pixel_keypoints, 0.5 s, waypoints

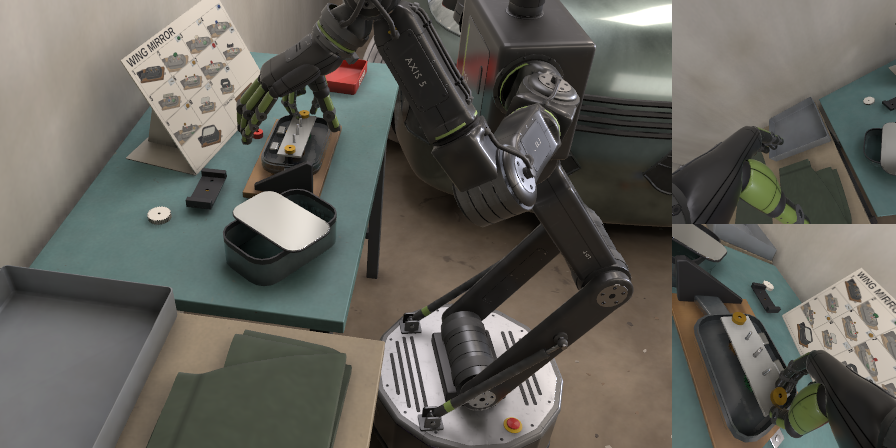R -77 -275 1746, 0 77 64, -93 23 -28, 24, tips 16 26 124, 24 65 126, 7 65 125, -9 40 60, -21 40 54. L -61 -135 981, -1 77 63, 100 -4 6, 96, tips 15 12 123, 21 -106 124, 4 -106 125, -13 -107 122, -28 -104 102. Base. Camera 1791, 1 -77 -63

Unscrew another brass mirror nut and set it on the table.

R466264500478330497457331502t499499500i499504500m500504500r500500502l500500504 L451231500496350500412354500 B500500500
